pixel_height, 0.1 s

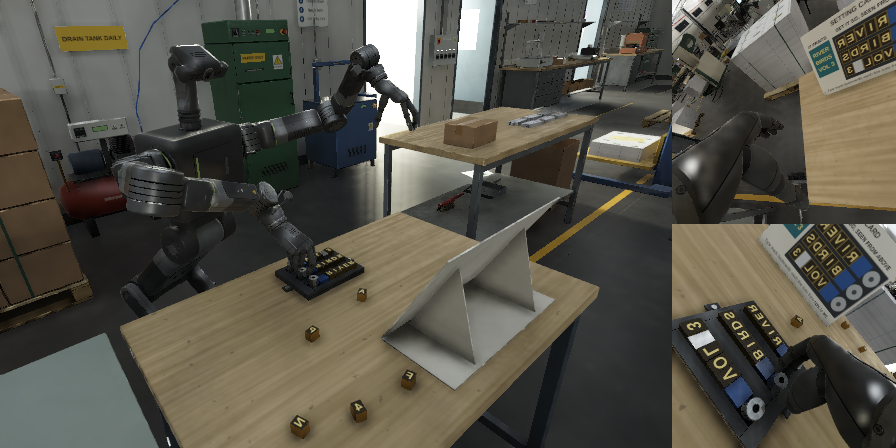R -114 569 933, -1 100 1, 89 1 -47, 17, tips 16 30 124, 25 62 125, 6 62 125, -10 42 56, -22 42 51. L 172 255 1258, 0 100 0, -88 0 48, 96, tips 15 12 123, 21 -106 124, 4 -106 125, -13 -107 122, -28 -104 102. Base. Camera 612, -2 42 91, 100 4 0

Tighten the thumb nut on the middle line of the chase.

R301268044499555500485t503522492i498489496m500491495r500500500l500500500 L393125357 B500500500
